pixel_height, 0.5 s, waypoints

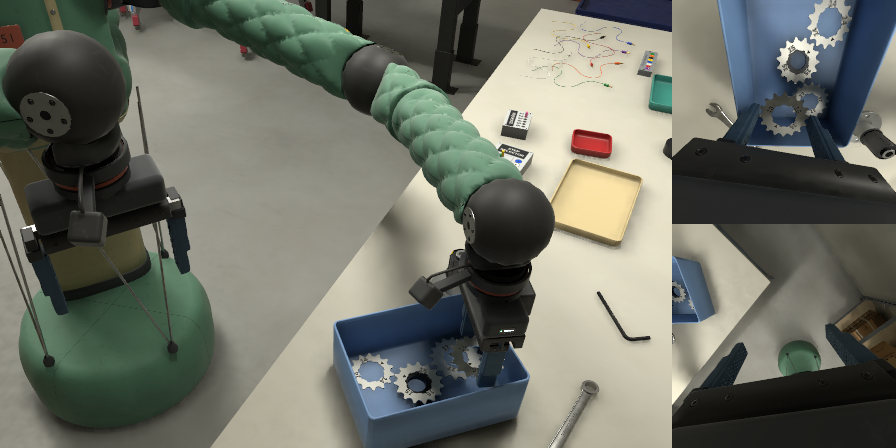R -209 446 451, 0 100 0, -88 0 -48, 110. L 177 614 497, 1 100 2, -10 -1 100, 66. Camera 690, 0 64 77, 100 -1 0

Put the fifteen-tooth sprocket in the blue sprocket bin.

R122278244500500500500 L479310121498471500496
